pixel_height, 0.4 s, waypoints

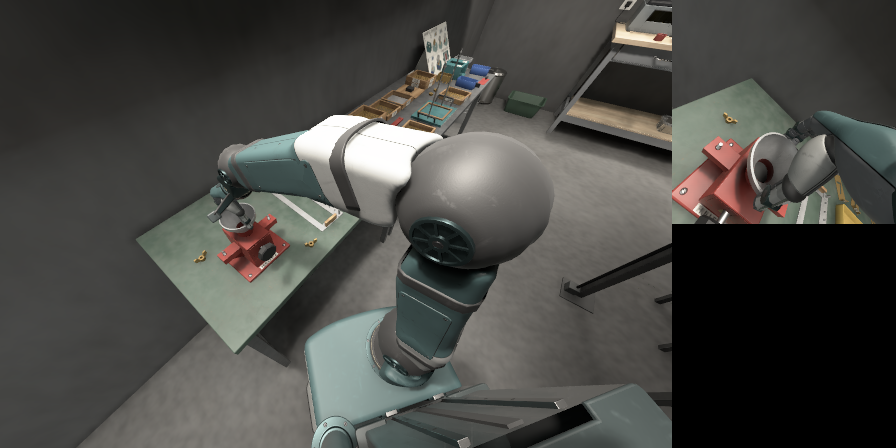R -263 460 380, 1 100 1, -80 0 60, 85, tips 15 -1 125, 21 99 126, 4 98 125. Base. Camera 648, 0 79 61, 100 0 0

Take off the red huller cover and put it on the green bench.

R230207220500500500485t503557490i499460499m500478498 B500500500
